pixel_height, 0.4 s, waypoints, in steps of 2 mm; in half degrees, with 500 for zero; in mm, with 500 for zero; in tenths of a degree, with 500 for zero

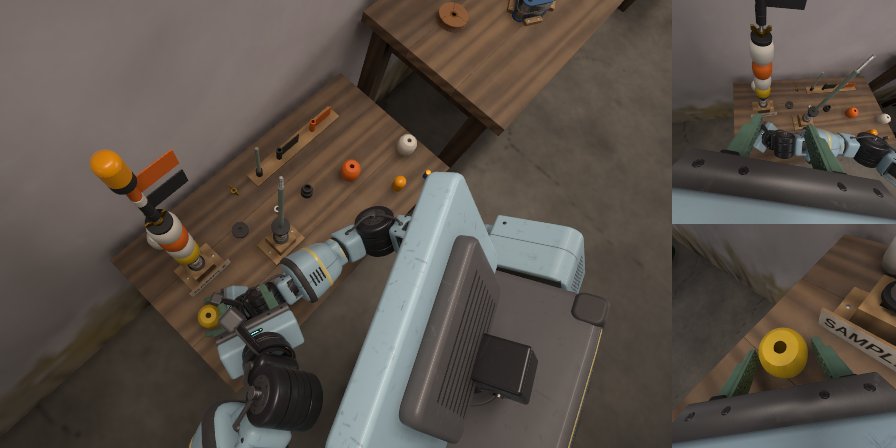R -179 1067 93, -71 70 -9, -13 0 99, 73. L -61 671 81, -32 71 62, 89 0 46, 60. Base. Camera 1698, 12 94 31, 99 -13 0

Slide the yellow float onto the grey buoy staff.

R210315315500500500479 L244301513500500499500 B500500500
